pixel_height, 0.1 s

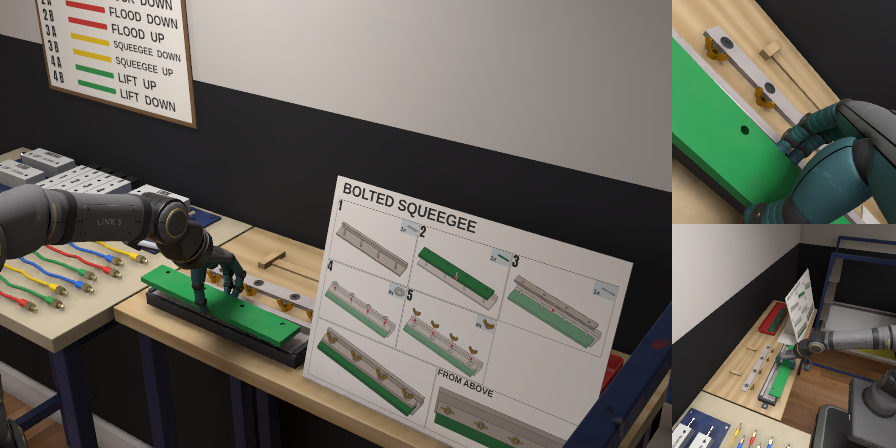R -198 723 1176, 0 100 0, 61 0 80, 44, tips 12 10 105, 18 66 105, 3 67 105. Base. Camera 784, -1 45 89, 100 2 0

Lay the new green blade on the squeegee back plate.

R218297061500500500485t503517498i500490499m500494499 B500500500
